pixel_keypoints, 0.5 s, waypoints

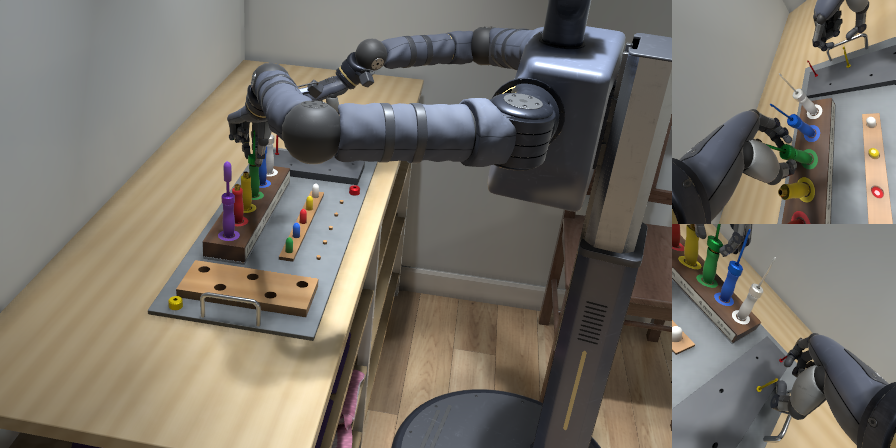R -53 -223 1896, -17 86 48, -98 -10 -17, 13, tips 17 27 106, 18 66 108, 6 44 74, -10 40 66, -21 39 59. L -167 -142 1661, -8 88 48, 43 46 -78, 25, tips 14 -27 124, 24 -67 125, 6 -68 126, -10 -40 60, -22 -40 54. Base. Camera 854, 5 -87 -50

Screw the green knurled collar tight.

R485287500483359500472357500t499499501i500500500m500500500r500500500l500500500 L419314504429399511408394494t500500500i500500500m500500500r500500504l501500504 B500500500
